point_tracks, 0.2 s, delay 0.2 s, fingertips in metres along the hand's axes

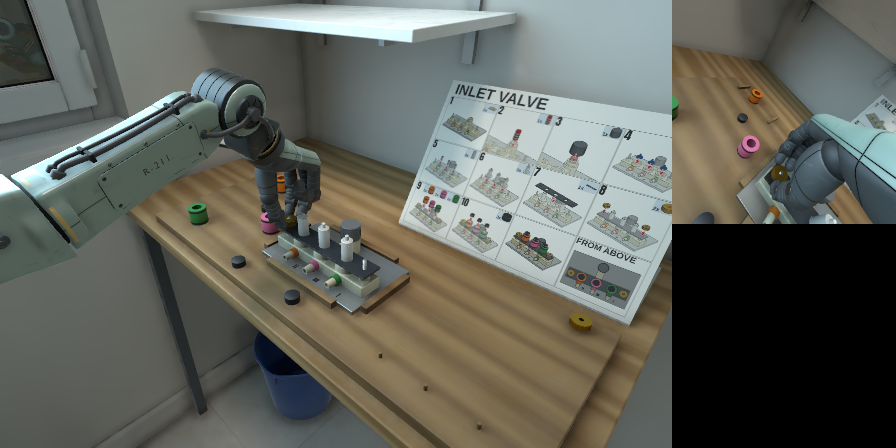R -83 -16 724, 3 85 53, 45 -49 75, 25, tips 19 34 148, 31 77 150, 8 78 150, -13 50 73. Base. Camera 448, -2 -86 -52
0: (280.2, 149.2, 0.660)
1: (280.4, 220.1, 0.707)
2: (294.2, 208.1, 0.740)
3 thumb: (0.019, 0.034, 0.148)
4 index: (0.031, 0.077, 0.150)
5 middle: (0.008, 0.078, 0.150)
6 ring: (-0.013, 0.050, 0.073)
base: (0.000, 0.000, 0.000)

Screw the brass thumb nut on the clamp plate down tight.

0: (281.6, 149.4, 0.661)
1: (286.5, 219.7, 0.709)
2: (288.2, 208.7, 0.741)
3 thumb: (0.019, 0.038, 0.148)
4 index: (0.031, 0.075, 0.150)
5 middle: (0.008, 0.074, 0.150)
6 ring: (-0.013, 0.049, 0.079)
